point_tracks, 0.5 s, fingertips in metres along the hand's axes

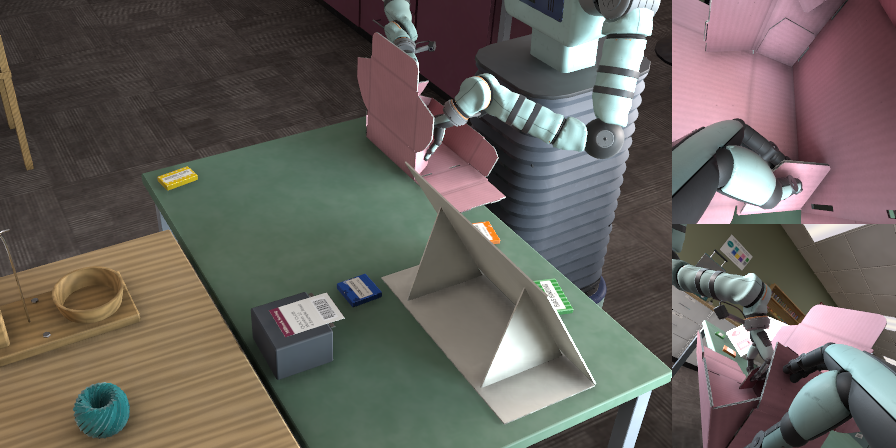R 201 -345 2165, 15 99 -7, -12 -5 -99, 80, tips 13 -6 105, 17 87 105, 4 86 106. L 207 -161 2007, -20 94 28, 91 28 -31, 0, tips 12 -34 104, 17 -43 105, 3 -44 104. Base. Camera 1901, 0 -81 -59
0: (406.4, 41.7, 2.173)
1: (414.5, 91.5, 2.214)
2: (413.3, 83.3, 2.116)
3 thumb: (0.013, -0.006, 0.105)
4 index: (0.017, 0.087, 0.105)
5 middle: (0.004, 0.086, 0.106)
10: (434.4, 105.0, 1.973)
11: (426.7, 155.8, 2.004)
12: (418.7, 153.6, 2.010)
13 thumb: (0.012, -0.034, 0.104)
14 index: (0.017, -0.043, 0.105)
15 middle: (0.003, -0.044, 0.104)
base: (0.000, 0.000, 0.000)

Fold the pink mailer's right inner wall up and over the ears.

0: (424.4, 49.8, 2.198)
1: (427.8, 100.4, 2.212)
2: (413.8, 84.9, 2.125)
3 thumb: (0.013, -0.010, 0.103)
4 index: (0.019, 0.093, 0.103)
5 middle: (0.003, 0.090, 0.105)
10: (434.1, 106.4, 1.974)
11: (426.6, 157.2, 2.005)
12: (418.7, 155.0, 2.012)
13 thumb: (0.022, -0.059, 0.091)
14 index: (0.016, -0.025, 0.095)
15 middle: (0.004, -0.038, 0.101)
